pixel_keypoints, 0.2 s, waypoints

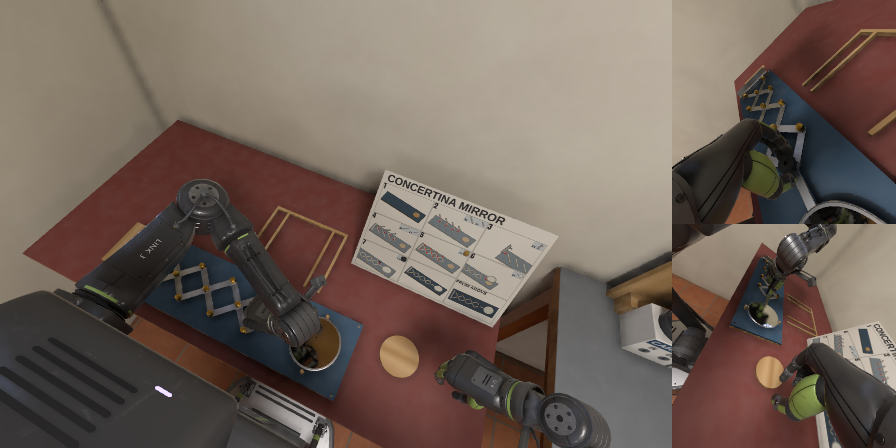R 224 323 615, -6 54 84, -72 -60 34, 10, tips 15 29 125, 15 64 125, 7 43 74, -10 40 66, -21 39 59. L -164 235 776, -6 55 83, 86 46 -24, 23, tips 15 -27 124, 24 -64 126, 6 -65 125, -10 -43 56, -22 -41 51. Base. Camera 838, 6 -54 -84

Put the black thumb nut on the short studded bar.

R638731500619753499604731502t500500500i500500500m500501499r500500500l501499499 L427614501442647499426631502t500504500i500496500m500496500r500501500l501501501 B500500500
